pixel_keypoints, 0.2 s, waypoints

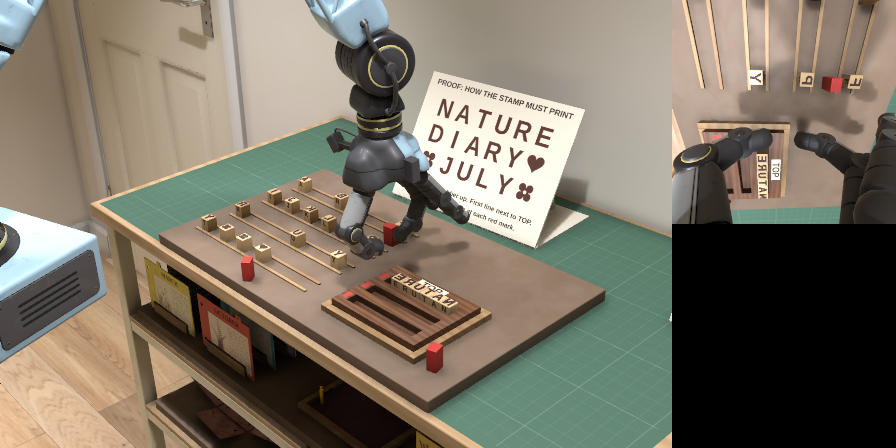R 75 30 1307, 9 87 48, 75 -38 54, 26, tips 0 -26 158, 30 121 161, 0 23 160, -30 118 163. Camera 695, -5 -89 -46

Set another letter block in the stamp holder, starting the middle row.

R536394536530514535555494536t500499500i500503497m500501500r500504496
